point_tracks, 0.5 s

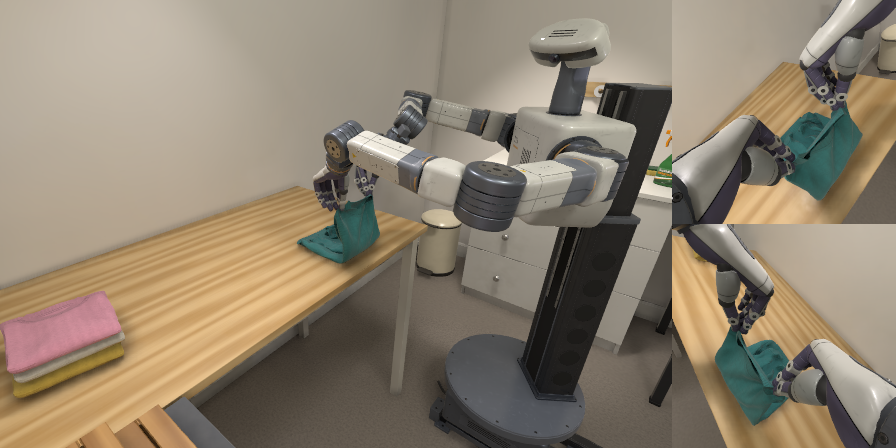R 91 -93 1072, -4 97 22, -99 -7 13, 0, tips 15 42 126, 22 48 125, 8 52 127, -13 47 122, -27 49 109. L 10 -52 984, 13 87 48, 45 38 -81, 0, tips 15 -39 125, 22 -52 126, 4 -47 124, -12 -47 122, -28 -49 109. Base. Camera 1315, 1 -91 -42
0: (369.4, 147.6, 1.045)
1: (370.5, 190.7, 1.071)
2: (363.5, 190.3, 1.074)
3: (0.015, 0.042, 0.126)
4: (0.022, 0.048, 0.125)
5: (0.008, 0.052, 0.127)
6: (-0.013, 0.047, 0.122)
7: (-0.027, 0.049, 0.109)
10: (333.0, 159.8, 0.927)
11: (340.8, 204.6, 0.976)
12: (337.2, 202.0, 0.992)
13: (0.015, -0.039, 0.125)
14: (0.022, -0.052, 0.126)
15: (0.004, -0.047, 0.124)
16: (-0.012, -0.047, 0.122)
17: (-0.028, -0.049, 0.109)
base: (0.000, 0.000, 0.000)

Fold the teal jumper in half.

0: (348.4, 150.7, 1.093)
1: (355.1, 191.5, 1.110)
2: (348.4, 192.1, 1.113)
3: (0.019, 0.082, 0.105)
4: (0.018, 0.028, 0.115)
5: (0.005, 0.040, 0.120)
10: (316.3, 161.8, 0.976)
11: (325.5, 205.4, 1.016)
12: (321.8, 203.7, 1.032)
13: (0.020, -0.078, 0.105)
14: (0.019, -0.029, 0.115)
15: (0.005, -0.041, 0.120)
16: (-0.012, -0.048, 0.122)
17: (-0.028, -0.050, 0.109)
